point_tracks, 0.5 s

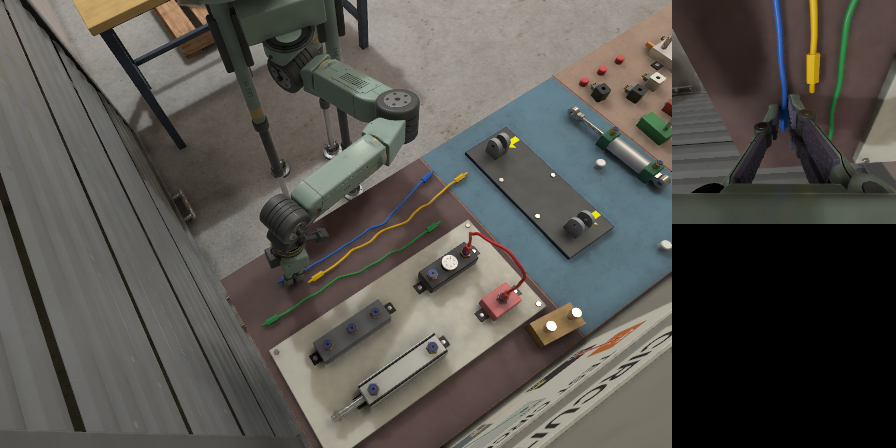R -100 112 1003, -4 50 87, 44 79 -43, 10. Base. Camera 960, -9 -44 -90
0: (288.0, 249.0, 0.899)
1: (288.2, 267.0, 1.010)
2: (293.6, 278.2, 0.997)
base: (0.000, 0.000, 0.000)

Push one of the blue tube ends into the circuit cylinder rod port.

0: (274.3, 231.9, 0.853)
1: (286.7, 260.6, 0.954)
2: (289.9, 267.6, 0.942)
